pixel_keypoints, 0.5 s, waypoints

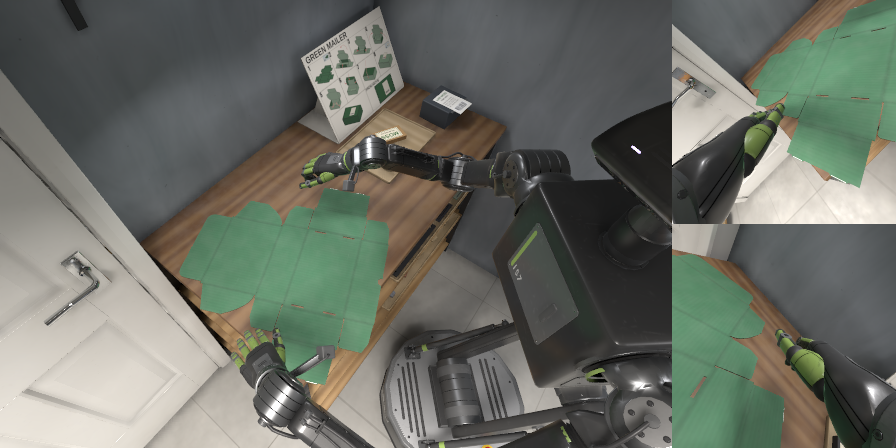R -34 -105 1086, -12 50 86, -91 -40 10, 0, tips 64 96 80, 23 80 105, 4 84 111, -13 79 106, -31 69 92. L -122 312 797, 9 59 81, 61 61 -51, 28, tips 56 -104 74, 26 -141 101, 5 -153 102, -17 -145 97, -40 -122 85. Base. Camera 1770, 0 -58 -82

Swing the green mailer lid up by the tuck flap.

R487422537488462533480456534t499501499i500500500m500500500r500500500l500500500 L428702552447740545434710547t500500500i500498497m500500500l500500500 B500501500
